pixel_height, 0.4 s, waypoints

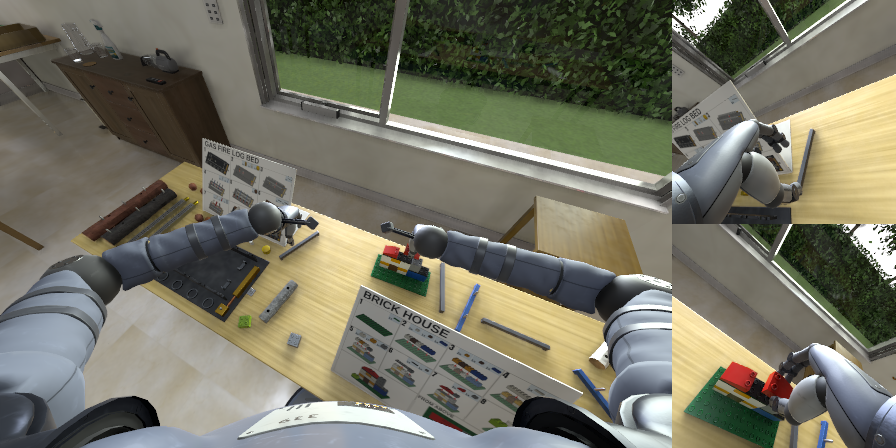R 239 624 392, 1 100 0, 42 0 91, 25, tips 17 26 124, 25 66 126, 7 66 125, -10 43 56, -22 41 51. L -131 598 438, 0 100 0, -11 0 -99, 54, tips 15 -12 124, 24 -81 126, 6 -81 125, -10 -40 66, -21 -39 60. Base. Head 0 52. Camera 766, 0 78 62, 100 0 0

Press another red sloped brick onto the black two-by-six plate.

R408249134500497501485t503539482i496479492m499481491r500500500l501500500 L293232168500500500501t500500500i500499500m500500500r500500499l501499500 B500500500
